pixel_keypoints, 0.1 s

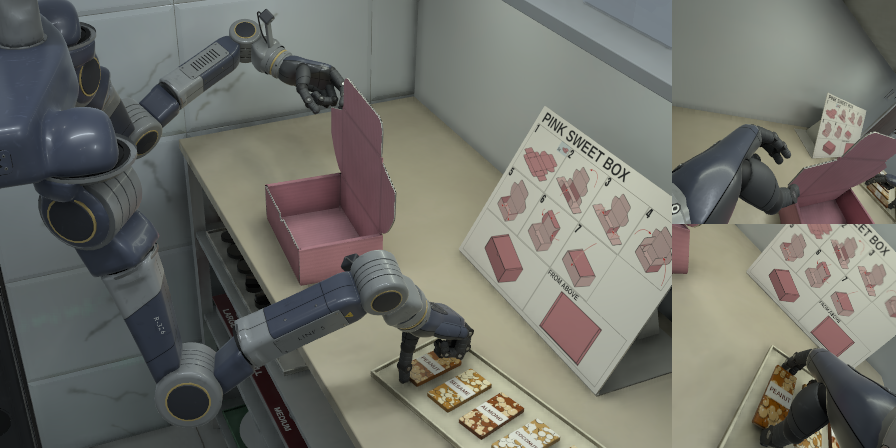R 145 211 1466, 1 84 54, 82 -31 48, 86, tips 15 -3 124, 24 97 126, 6 98 125, -10 40 62, -21 40 56. L -15 -230 1858, 29 82 -50, -95 17 -26, 36, tips 15 -21 124, 23 -72 125, 6 -72 125, -10 -40 67, -22 -39 59. Base. Camera 984, 0 -84 -54

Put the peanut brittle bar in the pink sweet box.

R597611500570722503615688498t500511501i500494501m500494500r500500497l500500498 L474255500479325500504319500t500500500i500501501m500500500r500500500l501500500 B500500500
